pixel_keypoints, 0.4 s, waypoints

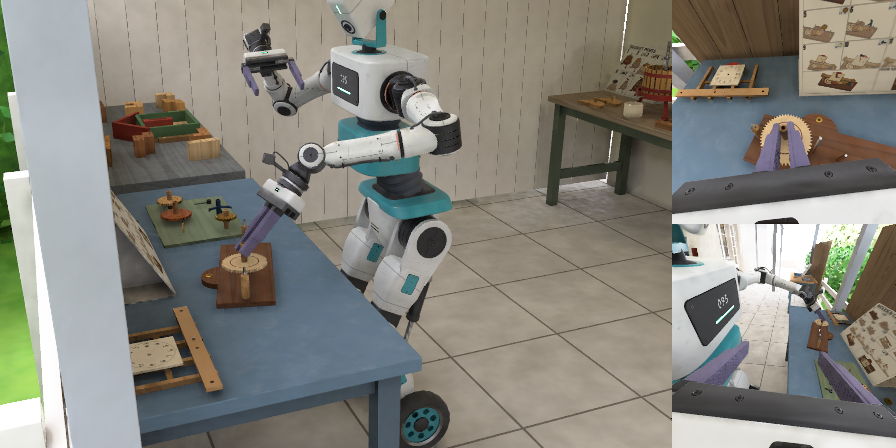R -168 -403 2294, 34 68 -65, -94 18 -30, 128. L -208 56 1752, -60 80 -8, -51 -31 80, 13. Base. Camera 784, -1 -93 -36

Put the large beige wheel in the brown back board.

R431262500 L439479502405540499410545505
